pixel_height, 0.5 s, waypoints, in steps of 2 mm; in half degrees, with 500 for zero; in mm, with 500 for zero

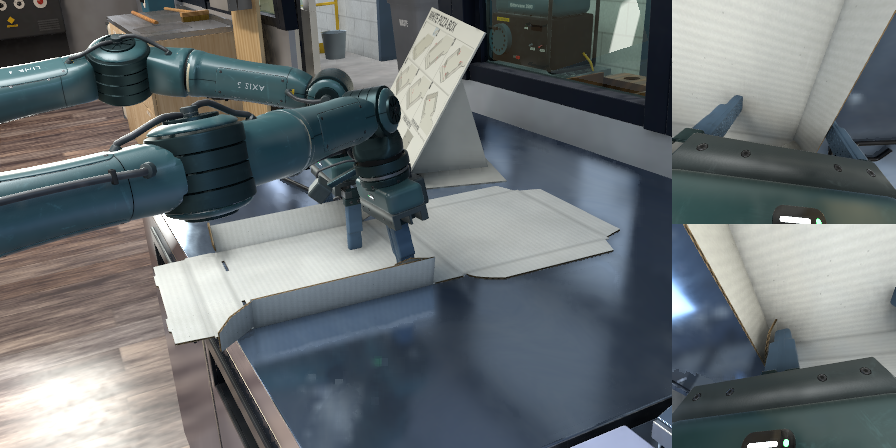R 64 415 823, 18 98 -5, -33 11 94, 0. L -24 422 990, 0 100 4, -35 -4 94, 109. Camera 1339, -3 39 92, 100 7 0

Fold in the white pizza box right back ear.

R382256468503503513501 L340234451504500503501
